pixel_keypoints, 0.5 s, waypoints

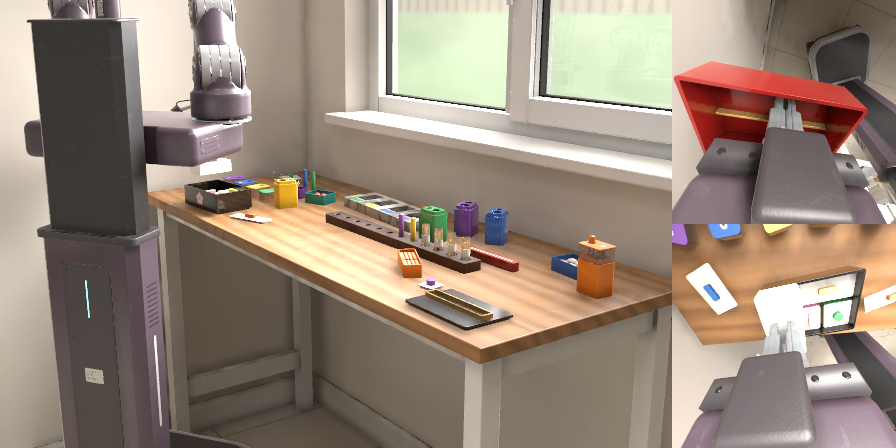R -347 -186 2421, 1 97 24, 62 18 -76, 11. L -666 -184 2343, 1 97 25, 63 18 -75, 4. Base. Camera 1371, -1 -97 -25

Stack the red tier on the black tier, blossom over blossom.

R369356501369420500373421503 L247328500252396501249395499 B500501500
